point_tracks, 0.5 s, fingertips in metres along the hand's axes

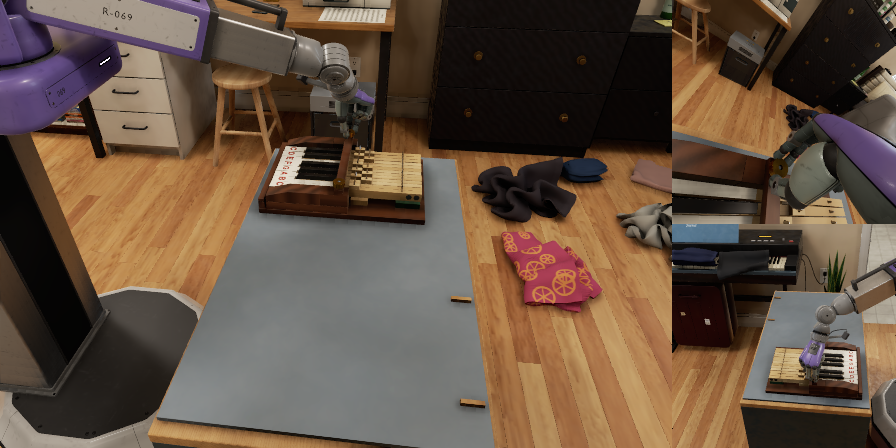R 33 -234 1221, -1 80 60, 48 -52 70, 17, tips 13 30 122, 24 62 122, 6 63 122, -8 29 64, -17 31 57. Base. Camera 663, 0 -79 -61
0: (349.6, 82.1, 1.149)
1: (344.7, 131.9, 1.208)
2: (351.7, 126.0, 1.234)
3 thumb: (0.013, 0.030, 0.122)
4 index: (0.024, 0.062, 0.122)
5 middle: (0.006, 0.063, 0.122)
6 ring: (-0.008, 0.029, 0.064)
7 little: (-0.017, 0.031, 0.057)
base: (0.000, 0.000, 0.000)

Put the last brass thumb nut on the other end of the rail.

0: (349.0, 82.1, 1.149)
1: (343.6, 129.1, 1.221)
2: (352.4, 128.3, 1.225)
3 thumb: (0.018, 0.042, 0.118)
4 index: (0.023, 0.057, 0.121)
5 middle: (0.006, 0.058, 0.121)
6 ring: (-0.008, 0.028, 0.064)
7 little: (-0.016, 0.031, 0.058)
